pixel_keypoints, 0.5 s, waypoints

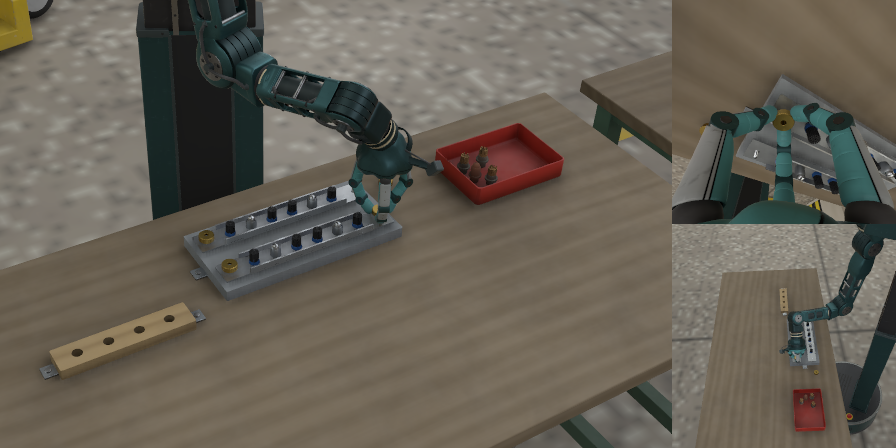R 75 -26 1930, -4 78 63, -84 31 -45, 19, tips 0 -18 152, 15 9 152, -15 9 152. Base. Camera 1229, 4 -78 -63

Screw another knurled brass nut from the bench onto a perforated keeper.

R547390500549476495535474505t500500500i501500500m500500500 B500500500
